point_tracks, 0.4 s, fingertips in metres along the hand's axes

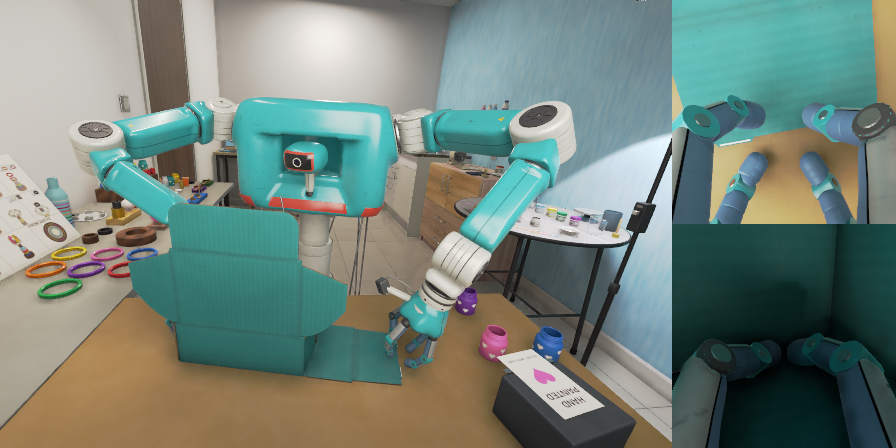R -271 213 581, 4 99 -11, -75 -4 -66, 13, tips 0 -12 122, 12 0 122, 0 14 123, -14 0 123. L 123 236 575, -35 84 41, -45 -54 72, 37, tips 0 25 123, 25 0 123, 0 -25 123, -25 0 123. Base. Camera 425, 6 -94 -32
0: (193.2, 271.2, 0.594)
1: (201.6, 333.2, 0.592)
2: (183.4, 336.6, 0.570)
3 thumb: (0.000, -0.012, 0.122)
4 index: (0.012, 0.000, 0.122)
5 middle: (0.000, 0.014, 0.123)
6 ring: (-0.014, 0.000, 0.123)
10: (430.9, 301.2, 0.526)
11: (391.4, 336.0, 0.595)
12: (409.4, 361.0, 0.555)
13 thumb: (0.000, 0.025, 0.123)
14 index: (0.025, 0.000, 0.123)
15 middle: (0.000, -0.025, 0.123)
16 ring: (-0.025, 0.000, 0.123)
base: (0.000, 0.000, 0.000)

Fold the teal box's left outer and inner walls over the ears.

0: (193.2, 274.6, 0.597)
1: (197.9, 337.1, 0.590)
2: (186.8, 339.2, 0.577)
3 thumb: (0.000, -0.005, 0.119)
4 index: (0.001, 0.000, 0.116)
5 middle: (0.000, 0.001, 0.116)
6 ring: (-0.002, 0.000, 0.117)
10: (427.9, 305.7, 0.525)
11: (389.3, 338.8, 0.597)
12: (406.8, 364.5, 0.557)
14 index: (0.026, 0.000, 0.123)
15 middle: (0.000, -0.026, 0.123)
